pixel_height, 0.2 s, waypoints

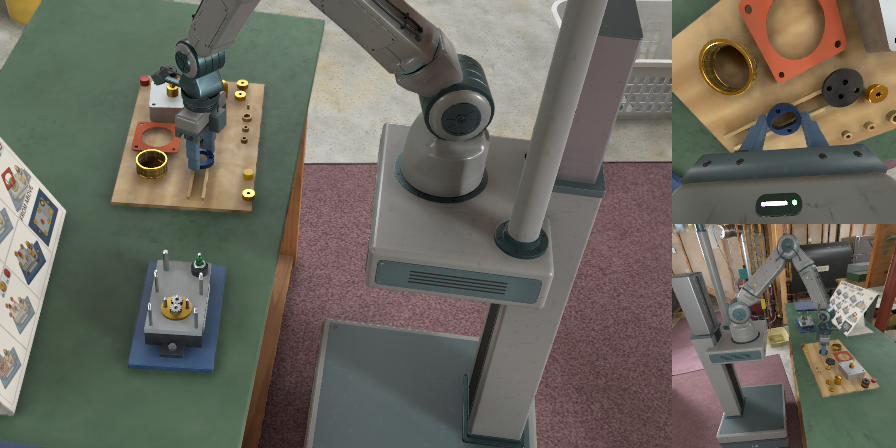R -154 1255 1516, 0 100 -1, 39 1 92, 48. Base. Camera 1286, 5 68 73, 100 -8 0

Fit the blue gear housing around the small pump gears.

R200153033500500500497 B500500500
